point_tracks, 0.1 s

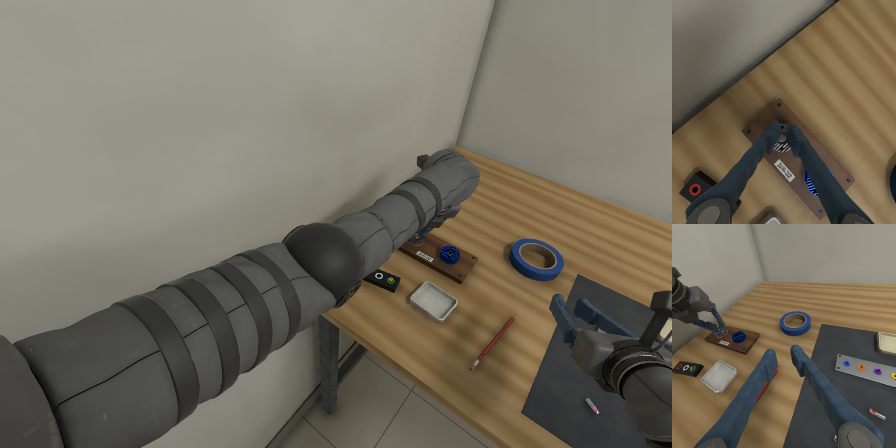R 389 139 586, 16 -25 96, 98 14 -13, 22. L 198 10 854, -1 37 93, 100 2 0, 12. Camera 639, 1 -73 -68
0: (612.2, 349.1, 0.472)
1: (556.3, 304.4, 0.589)
2: (583.3, 308.8, 0.584)
10: (429.7, 206.6, 0.743)
11: (423.7, 227.4, 0.854)
12: (410.4, 227.2, 0.854)

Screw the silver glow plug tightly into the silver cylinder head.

0: (612.1, 348.9, 0.472)
1: (556.2, 304.3, 0.589)
2: (583.2, 308.7, 0.584)
10: (429.6, 208.5, 0.744)
11: (420.4, 228.9, 0.856)
12: (412.2, 229.0, 0.855)
